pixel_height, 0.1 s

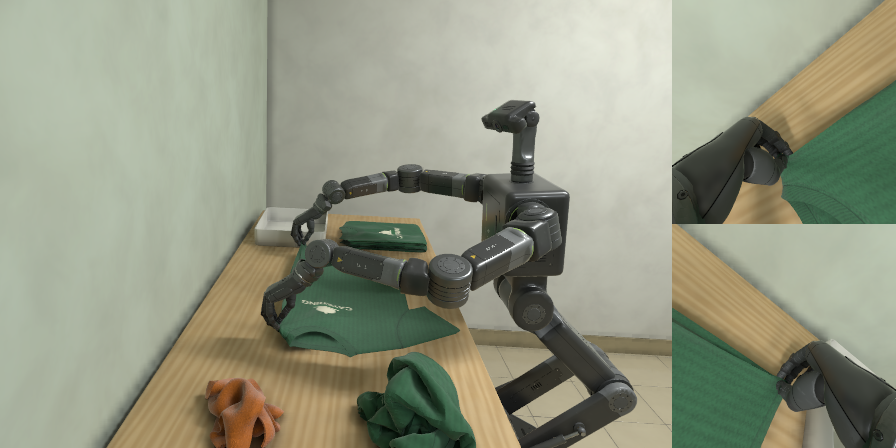R -94 617 1778, 0 100 0, -100 0 5, 0, tips 16 46 121, 20 61 125, 5 59 124, -12 54 122, -28 56 109. L -114 617 1160, 1 100 0, 100 -1 -5, 0, tips 11 -52 119, 21 -56 126, 2 -59 126, -12 -50 122, -28 -52 109. Base. Camera 678, 1 29 96, 100 -5 0

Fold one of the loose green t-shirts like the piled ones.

R298245045500500500500t505527484i500479491m500491496r500501500l500501500 L273325045500500500500t508478487i498522490m502512494r500500500l500500500 B500500500
